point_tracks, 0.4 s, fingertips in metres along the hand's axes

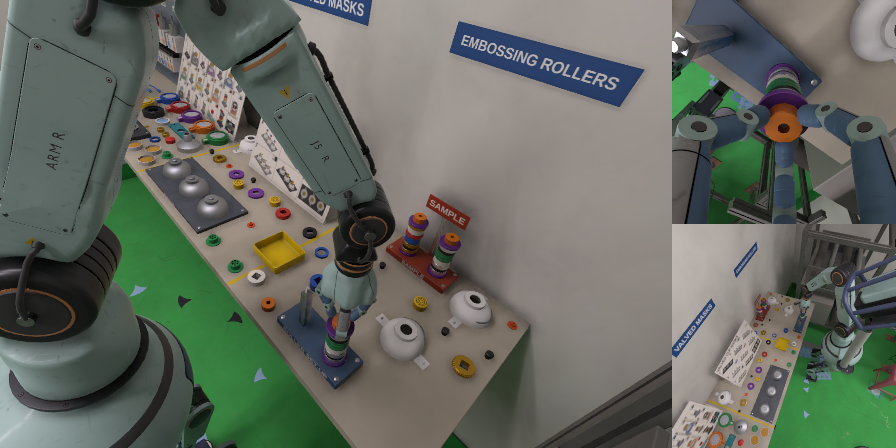R 11 174 611, -10 75 65, 79 46 -41, 28, tips 0 -22 146, 19 10 146, -18 11 146. Base. Camera 678, 11 -76 -65
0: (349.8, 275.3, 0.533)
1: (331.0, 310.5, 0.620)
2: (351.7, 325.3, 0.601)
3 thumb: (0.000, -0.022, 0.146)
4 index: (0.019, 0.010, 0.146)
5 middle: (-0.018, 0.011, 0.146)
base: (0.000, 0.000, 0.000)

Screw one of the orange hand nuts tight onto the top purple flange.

0: (348.9, 275.2, 0.533)
1: (340.1, 310.3, 0.623)
2: (341.4, 326.0, 0.597)
3 thumb: (0.000, -0.009, 0.141)
4 index: (0.002, 0.003, 0.137)
5 middle: (-0.004, 0.000, 0.138)
